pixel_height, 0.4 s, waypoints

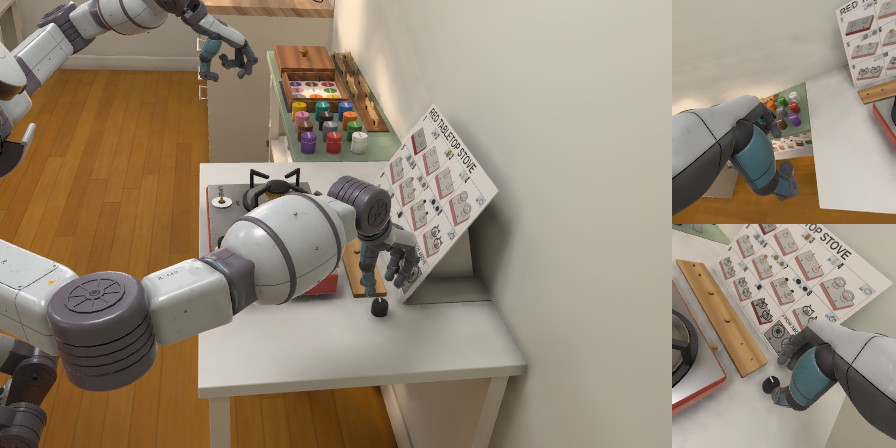R 150 767 1013, -1 100 0, 76 1 65, 43, tips 21 26 153, 34 90 155, 9 90 154. L -228 601 1595, 1 100 0, -86 1 -51, 30, tips 24 -23 134, 24 -93 136, 9 -54 92. Base. Camera 843, 4 53 84, 100 -8 0

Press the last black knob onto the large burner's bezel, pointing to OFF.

R382282073500500499499t500499500i500500500m500499501 L227078243t500500501i500500500m500500500 B500500500
